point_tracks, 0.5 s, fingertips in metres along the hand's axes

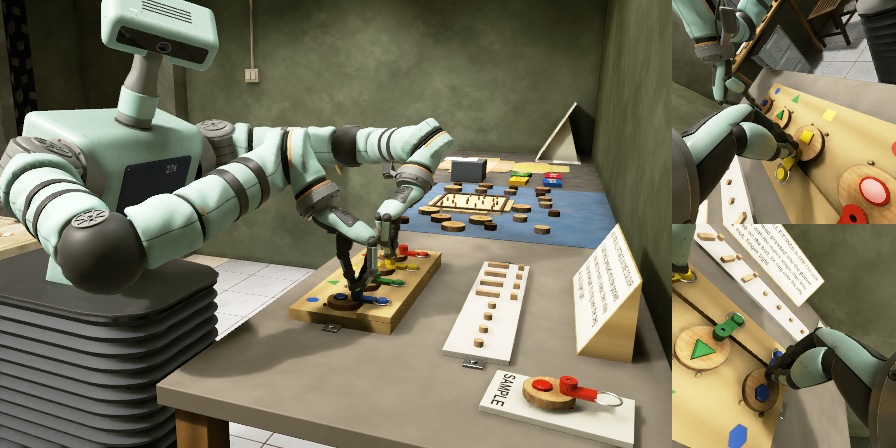R 30 84 808, 1 97 22, 89 9 -44, 0, tips 12 34 104, 20 38 104, 5 40 104. L 91 48 961, -1 98 22, 58 -17 80, 0, tips 12 -35 105, 19 -38 104, 5 -40 104. Base. Camera 1118, 1 -97 -23
0: (355.8, 199.0, 0.781)
1: (349.6, 281.4, 0.812)
2: (362.4, 283.4, 0.803)
3 thumb: (0.012, 0.034, 0.104)
4 index: (0.020, 0.038, 0.104)
5 middle: (0.005, 0.040, 0.104)
10: (390.9, 181.0, 0.934)
11: (391.9, 250.4, 0.969)
12: (385.9, 253.0, 0.953)
13 thumb: (0.012, -0.035, 0.105)
14 index: (0.019, -0.038, 0.104)
15 middle: (0.005, -0.040, 0.104)
base: (0.000, 0.000, 0.000)

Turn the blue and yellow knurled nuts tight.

0: (356.2, 205.5, 0.781)
1: (349.0, 287.4, 0.813)
2: (361.7, 289.7, 0.804)
3 thumb: (0.014, 0.045, 0.101)
4 index: (0.019, 0.037, 0.104)
5 middle: (0.005, 0.037, 0.103)
10: (392.2, 186.6, 0.935)
11: (393.5, 255.5, 0.970)
12: (387.3, 258.2, 0.955)
13 thumb: (0.014, -0.047, 0.102)
14 index: (0.018, -0.036, 0.103)
15 middle: (0.005, -0.038, 0.104)
